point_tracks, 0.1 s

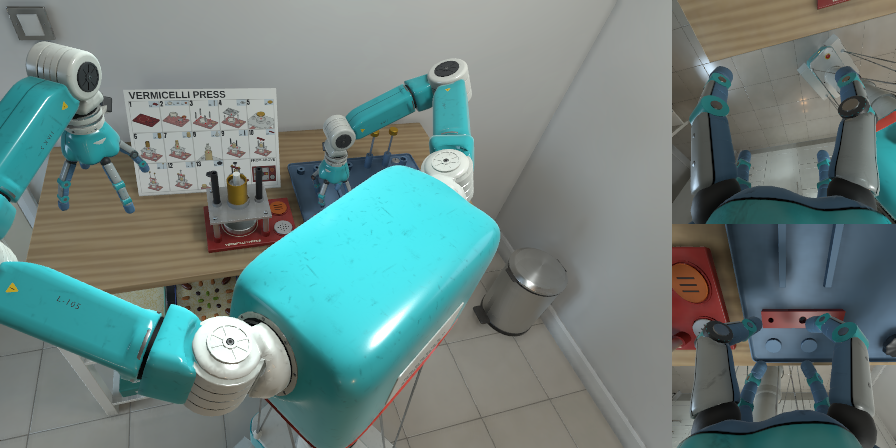R -16 -83 1258, -11 67 73, 86 43 -26, 65, tips 0 -39 123, 39 0 123, 0 39 123, -39 0 123. L -401 -69 770, -11 67 73, 67 -49 56, 126, tips 0 73 123, 73 0 123, 0 -73 123, -73 0 123. Base. Camera 973, 12 -67 -73
0: (334.1, 161.1, 1.170)
1: (316.8, 187.7, 1.269)
2: (342.4, 199.9, 1.246)
3: (0.000, -0.039, 0.123)
4: (0.039, 0.000, 0.123)
5: (0.000, 0.039, 0.123)
6: (-0.039, 0.000, 0.123)
10: (84.4, 126.4, 0.682)
11: (143.3, 166.1, 0.811)
12: (62.6, 203.2, 0.729)
13: (0.000, 0.073, 0.123)
14: (0.073, 0.000, 0.123)
15: (0.000, -0.073, 0.123)
16: (-0.073, 0.000, 0.123)
base: (0.000, 0.000, 0.000)

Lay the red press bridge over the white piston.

0: (342.0, 171.1, 1.202)
1: (324.5, 196.3, 1.301)
2: (349.7, 208.4, 1.279)
10: (84.2, 126.4, 0.682)
11: (143.1, 166.1, 0.811)
12: (62.5, 203.2, 0.729)
